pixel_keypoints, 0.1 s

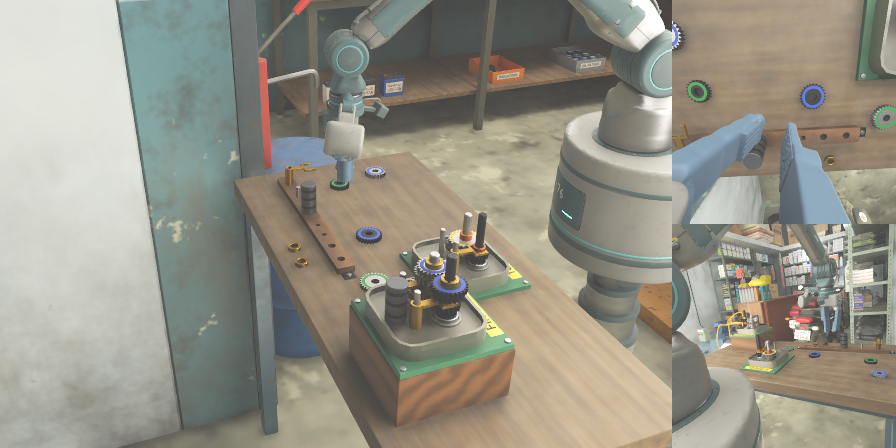R 18 -100 1438, 0 87 50, 1 50 -87, 26. Base. Camera 1567, 0 -86 -51

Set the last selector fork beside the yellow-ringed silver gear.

R487329532487403530487417531 B500500500
